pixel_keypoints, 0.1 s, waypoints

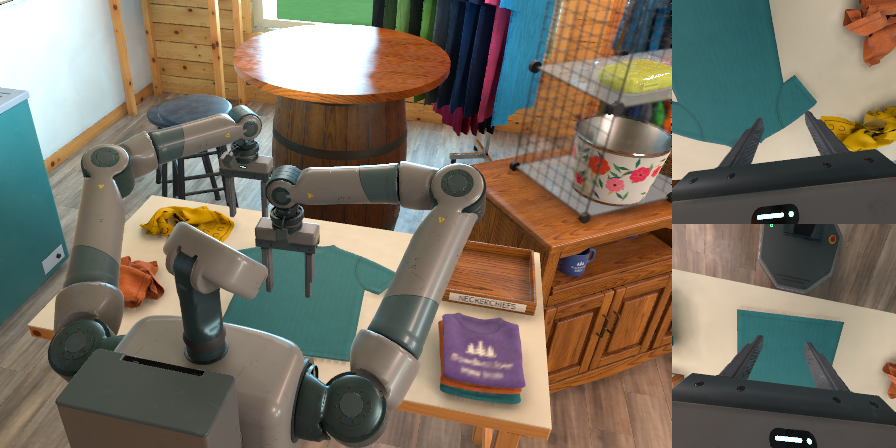R -104 142 1373, -2 84 55, -98 -12 15, 77. L -231 -28 1633, -3 84 55, -98 -13 14, 77. Base. Camera 1045, 2 -83 -55

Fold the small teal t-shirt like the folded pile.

R430539511452608510414598511 L404433508391488509423495507 B500500500
